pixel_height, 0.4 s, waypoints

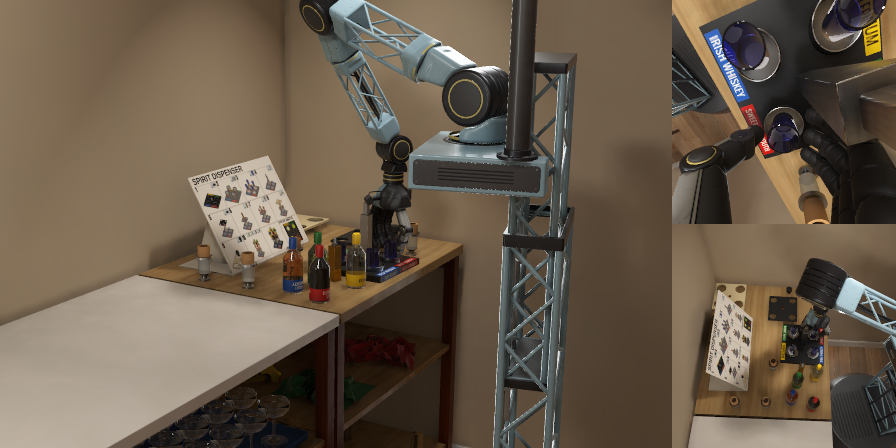R 165 756 2812, -1 100 0, -58 0 82, 53, tips 0 -39 176, 30 36 178, 0 37 178, -30 36 178. Base. Camera 827, 0 24 97, 100 -1 0

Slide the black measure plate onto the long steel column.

R390241071500500500468t500511500i500489500m500490500r500489500
